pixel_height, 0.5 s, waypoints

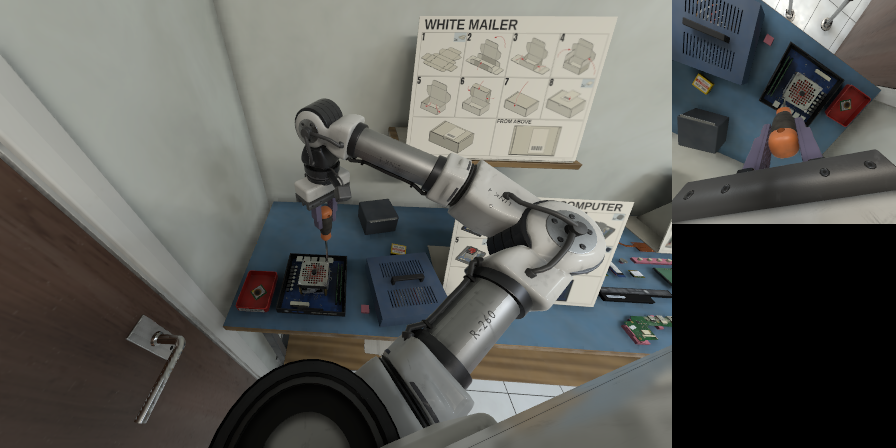R -26 371 387, 1 100 0, -76 1 -65, 31. Base. Head -16 45. Camera 620, 0 71 71, 100 0 0

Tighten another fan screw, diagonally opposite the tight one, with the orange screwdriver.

R325220242500500500490 E500500
